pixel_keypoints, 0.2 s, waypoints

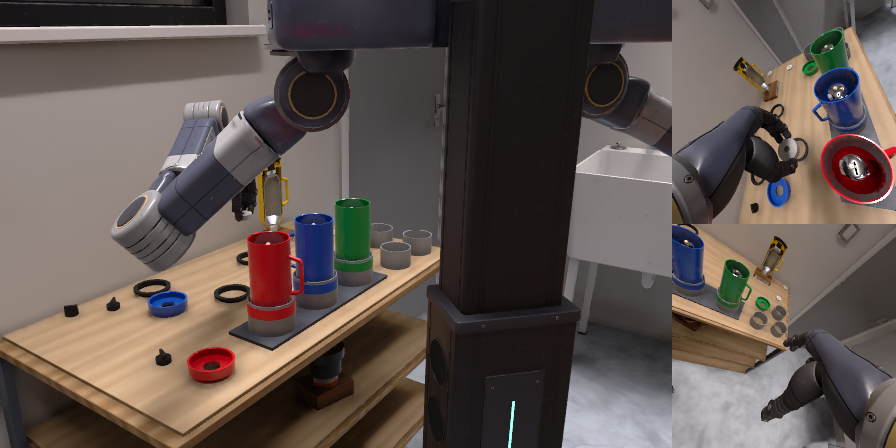R 405 -133 1323, 1 95 31, -61 -24 75, 96, tips 15 -12 123, 24 106 124, 6 107 126, -10 40 66, -21 39 59. L -194 -27 1264, 2 95 31, -19 31 -93, 31, tips 15 -23 124, 24 -68 125, 6 -69 125, -10 -43 56, -22 -42 51. Base. Camera 615, -1 -95 -31

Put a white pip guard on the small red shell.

R688326501707415501662402501t500500500i500500500m500501500r500500499l500500500 L404394500405483506411475495t501486497i499506498m500507498r500500500l500500500 B512475533
